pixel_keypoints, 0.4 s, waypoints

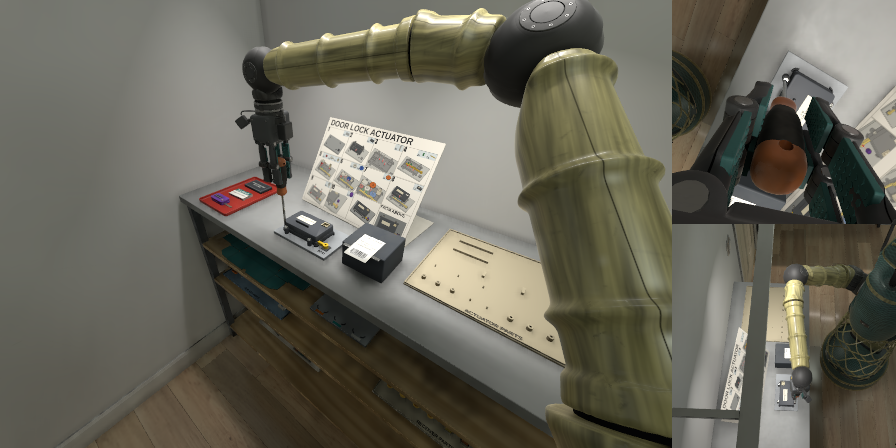R -150 -130 715, 1 83 56, 44 -50 74, 30. Base. Camera 490, 0 -83 -55

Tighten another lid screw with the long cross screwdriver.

R436351500443425515441422484 B500500500
